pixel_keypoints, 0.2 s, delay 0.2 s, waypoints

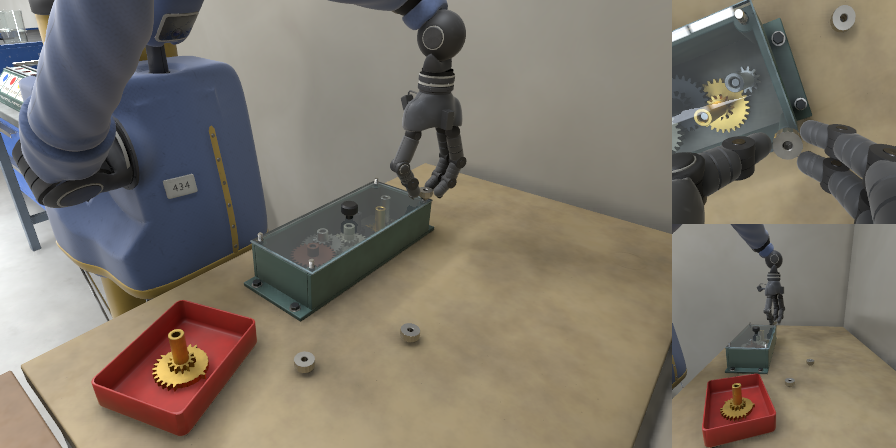R 167 -71 870, -1 88 48, 91 -19 37, 24, tips 0 -23 176, 15 24 178, -15 23 177. Base. Camera 1283, 0 -88 -48

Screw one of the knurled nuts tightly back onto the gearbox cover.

R595349498585450484590435512t500496501i500502500m500502500 B499500500
